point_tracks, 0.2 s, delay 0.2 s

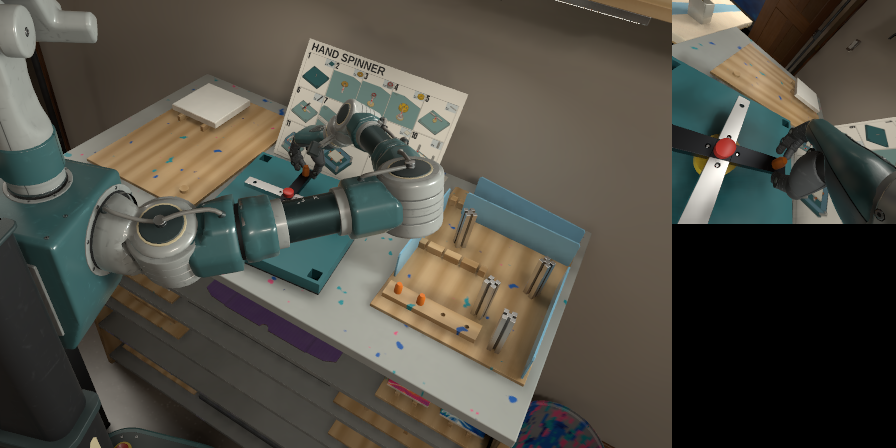R -66 -126 1237, -12 64 76, -74 -57 37, 25, tips 14 26 125, 24 67 125, 7 66 125, -10 41 63, -21 40 56. Base. Camera 1708, 9 -72 -68
0: (310.1, 126.9, 1.146)
1: (313.0, 173.2, 1.229)
2: (298.8, 162.6, 1.246)
3: (0.014, 0.026, 0.125)
4: (0.024, 0.067, 0.125)
5: (0.007, 0.066, 0.125)
6: (-0.010, 0.041, 0.063)
7: (-0.021, 0.040, 0.056)
base: (0.000, 0.000, 0.000)

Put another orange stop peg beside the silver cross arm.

0: (310.4, 123.8, 1.142)
1: (313.4, 170.5, 1.224)
2: (298.9, 159.8, 1.241)
5: (0.006, 0.067, 0.125)
6: (-0.010, 0.040, 0.066)
7: (-0.021, 0.040, 0.058)
